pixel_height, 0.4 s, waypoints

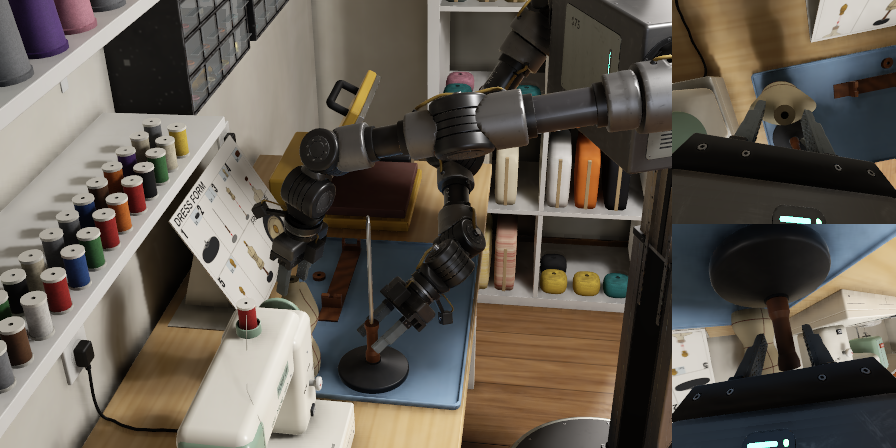R 15 1078 1444, -76 54 -37, 44 0 -90, 50. L -129 948 1457, -21 97 14, 57 0 82, 51. Base. Camera 1167, -2 50 87, 100 5 0

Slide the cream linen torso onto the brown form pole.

R371337089500500500500 L291281216500500500449 B500500500
